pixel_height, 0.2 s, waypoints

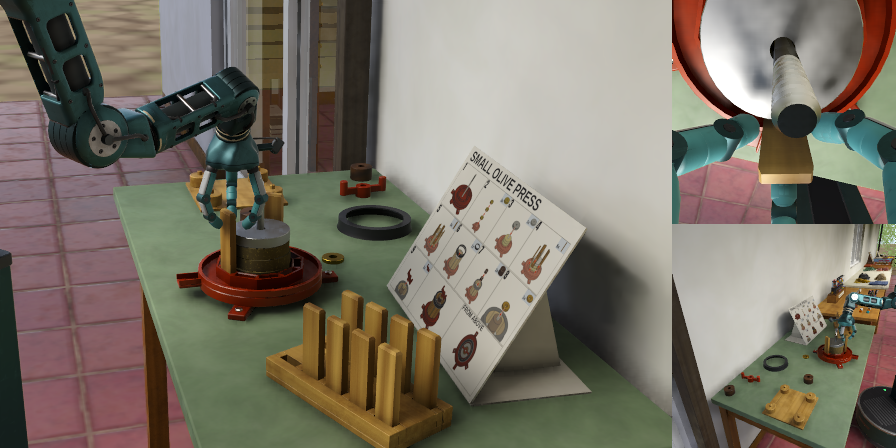R -166 577 1573, -2 100 -5, 11 -5 -99, 39, tips 0 -28 152, 25 15 153, -23 14 152. Base. Camera 723, 1 35 94, 100 -3 0

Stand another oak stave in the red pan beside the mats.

R237198186501500500497t500501500i498499501m500500500 B500500500
